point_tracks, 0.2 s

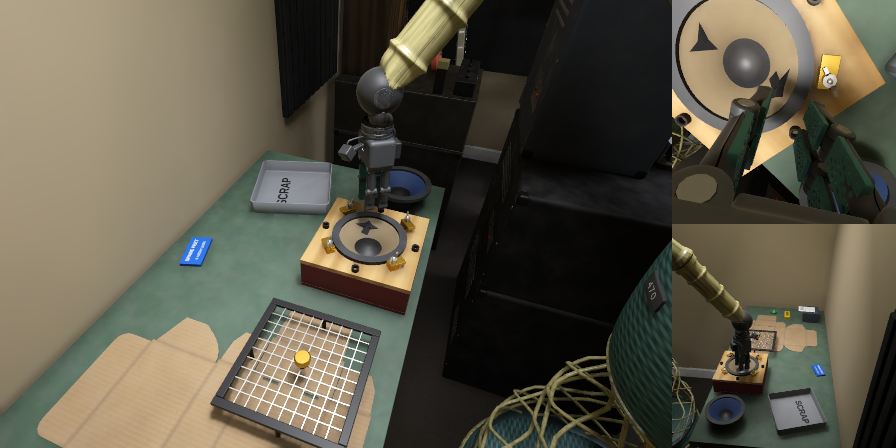R 82 -62 834, 0 80 61, -24 -59 77, 32. Camera 644, 2 -76 -65
0: (375.2, 145.6, 0.761)
1: (375.6, 201.6, 0.814)
2: (368.2, 189.1, 0.854)

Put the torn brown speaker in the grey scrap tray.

0: (371.7, 145.0, 0.764)
1: (369.5, 201.0, 0.816)
2: (366.5, 188.4, 0.857)
